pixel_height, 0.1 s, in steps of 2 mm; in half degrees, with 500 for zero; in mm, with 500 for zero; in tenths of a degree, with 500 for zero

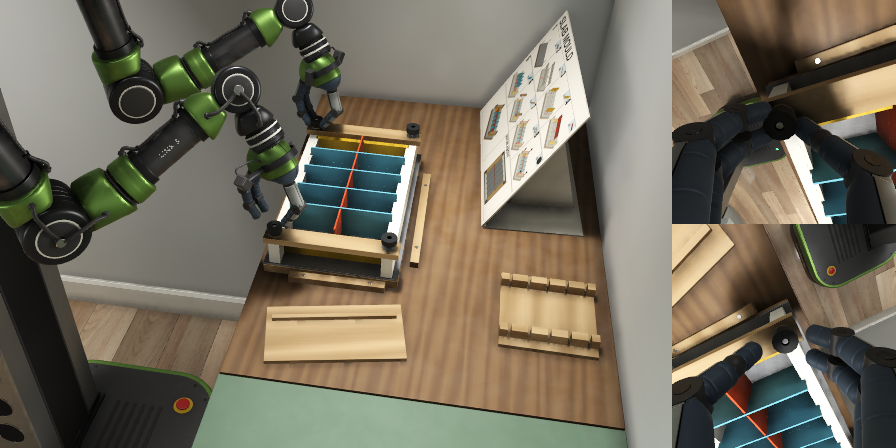R -112 844 1030, -6 100 4, -85 -7 52, 36, tips 0 -27 145, 12 27 147, -12 26 147. L -41 875 1379, -7 100 4, 81 8 -58, 16, tips 0 16 145, 12 -19 146, -12 -15 146. Base. Camera 1833, 0 64 76, 100 0 0

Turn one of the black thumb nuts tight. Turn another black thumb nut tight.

R272213494500500500501t500501500i500500500m500500500 L318117480500525499484t500482492i500517493m500513494 B500500500
